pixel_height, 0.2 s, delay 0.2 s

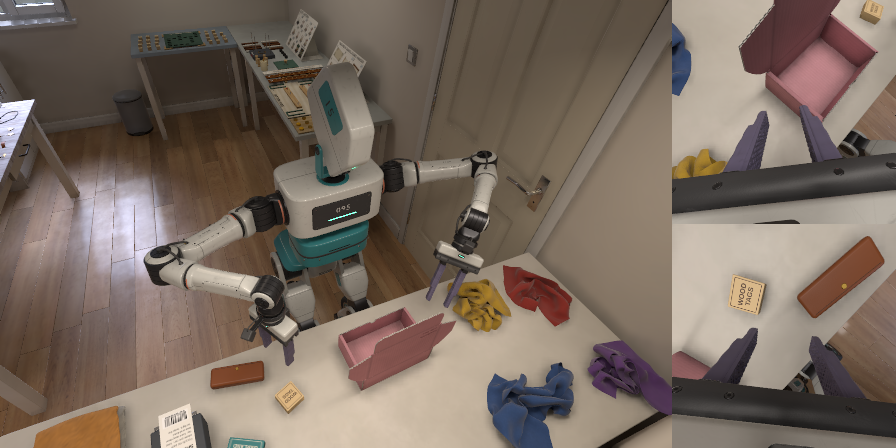R -139 946 477, 1 100 -5, -78 4 62, 75. L 326 906 626, -33 81 -48, -94 -22 28, 45. Base. Camera 1054, 1 69 72, 100 -2 0

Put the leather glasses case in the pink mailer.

R240358102505567499514 L457302176459554514505 B500500500
